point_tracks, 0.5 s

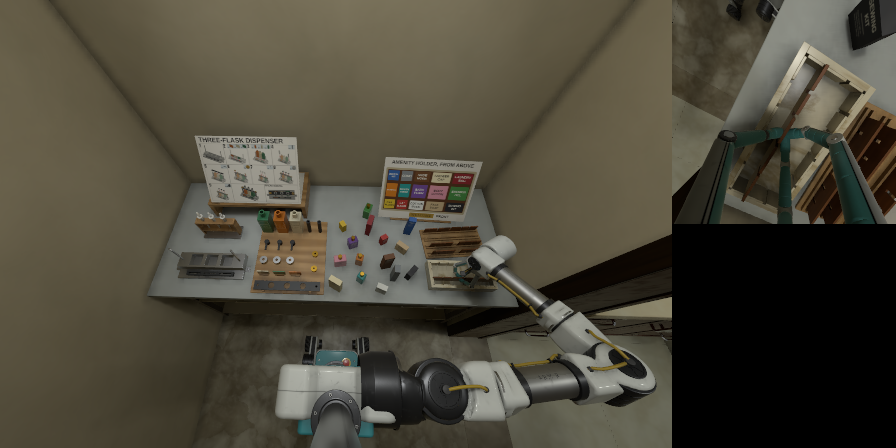R 524 226 1074, 1 49 87, 3 -87 49, 0, tips 0 -7 199, 3 5 199, -4 5 199. Base. Camera 1099, -1 -50 -87
0: (472.7, 267.0, 0.969)
1: (460.1, 279.0, 1.069)
2: (459.1, 274.4, 1.079)
3: (0.000, -0.007, 0.199)
4: (0.003, 0.005, 0.199)
5: (-0.004, 0.005, 0.199)
base: (0.000, 0.000, 0.000)

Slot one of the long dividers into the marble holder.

0: (472.8, 267.2, 0.969)
1: (460.3, 280.1, 1.067)
2: (458.9, 273.4, 1.081)
3: (0.000, -0.013, 0.199)
4: (0.009, 0.007, 0.199)
5: (-0.009, 0.007, 0.199)
